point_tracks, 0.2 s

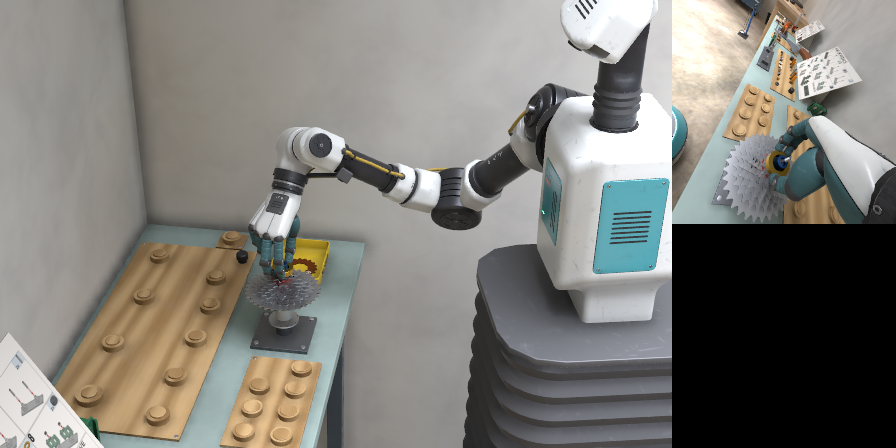R -101 78 1898, -2 87 48, -42 43 -80, 32, tips 15 19 124, 25 65 126, 6 65 125, -10 43 56, -22 41 51. Base. Camera 1208, 0 -85 -52
0: (279.5, 208.2, 1.840)
1: (286.6, 259.0, 1.918)
2: (273.7, 272.0, 1.877)
3: (0.015, 0.019, 0.124)
4: (0.025, 0.065, 0.126)
5: (0.006, 0.065, 0.125)
6: (-0.010, 0.043, 0.056)
7: (-0.022, 0.041, 0.051)
base: (0.000, 0.000, 0.000)

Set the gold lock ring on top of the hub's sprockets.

0: (279.9, 208.3, 1.839)
1: (286.2, 261.5, 1.910)
2: (272.6, 269.2, 1.885)
3: (0.018, 0.041, 0.118)
4: (0.022, 0.052, 0.122)
5: (0.006, 0.056, 0.122)
6: (-0.011, 0.042, 0.056)
7: (-0.021, 0.041, 0.051)
